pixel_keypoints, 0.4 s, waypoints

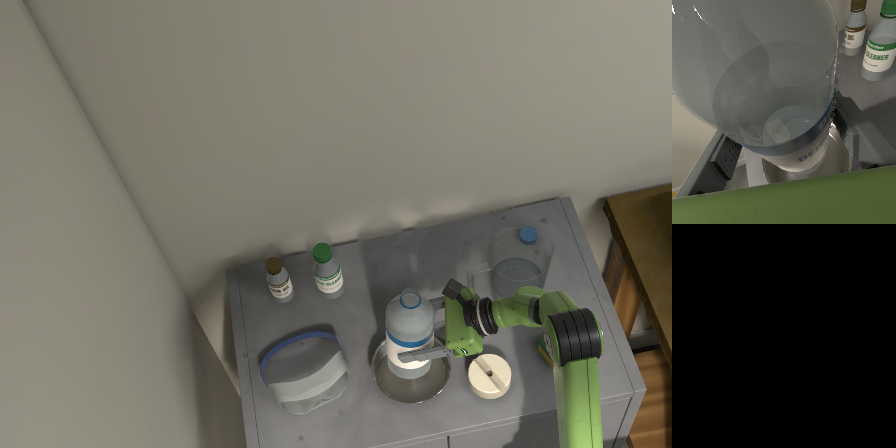R 121 197 1589, -86 25 43, 5 -81 58, 78. Camera 1605, -12 -55 -83

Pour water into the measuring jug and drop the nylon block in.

R625643499565702502563632498
